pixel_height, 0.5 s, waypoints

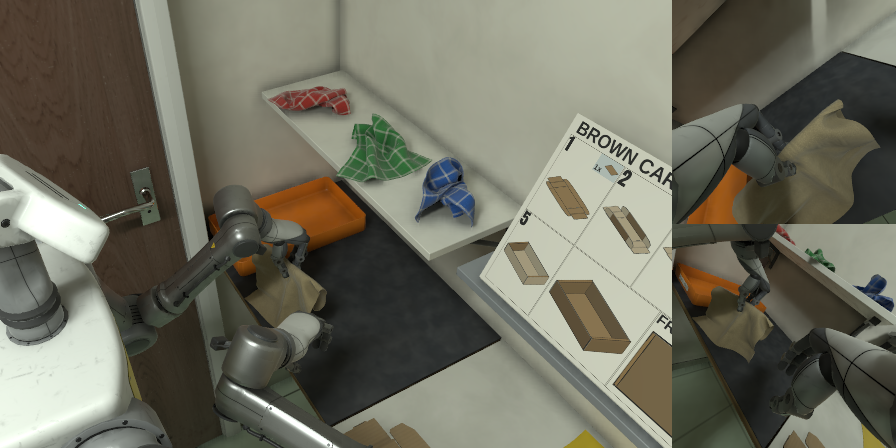R -67 957 781, 12 97 21, 49 -24 84, 41, tips 14 22 135, 25 79 135, 6 79 135, -11 80 131. L -102 991 1045, 0 100 0, -85 0 -53, 1, tips 16 -35 135, 24 -52 135, 8 -53 136, -11 -58 131. Base. Camera 1108, 0 64 77, 100 1 0

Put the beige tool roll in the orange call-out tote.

R302352151500501500499t500500500i500500500m500500500r500500500 L291268117500502500499t503469488i496516493m498509494r500502499 B500500500
